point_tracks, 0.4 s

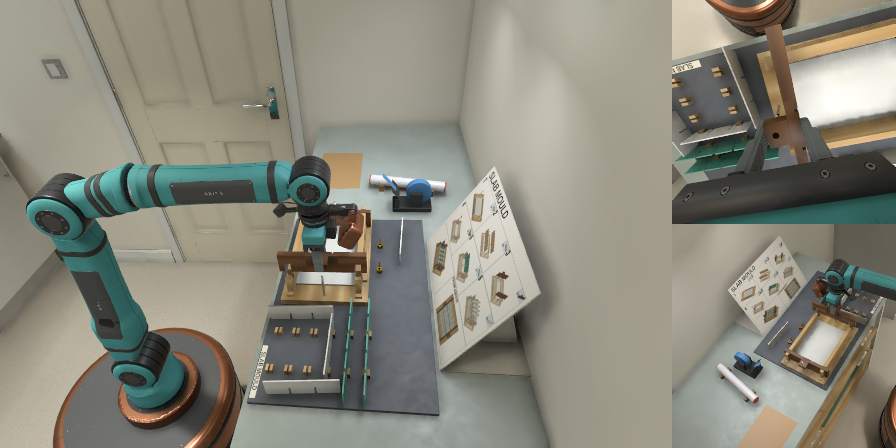R -38 84 1006, 7 77 63, 10 -64 77, 45. Camera 845, -7 -77 -63
0: (314.2, 219.0, 0.930)
1: (317.6, 267.5, 0.981)
2: (320.9, 248.6, 1.031)

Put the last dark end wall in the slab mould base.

0: (315.3, 226.6, 0.944)
1: (318.7, 272.5, 0.999)
2: (321.6, 256.4, 1.041)
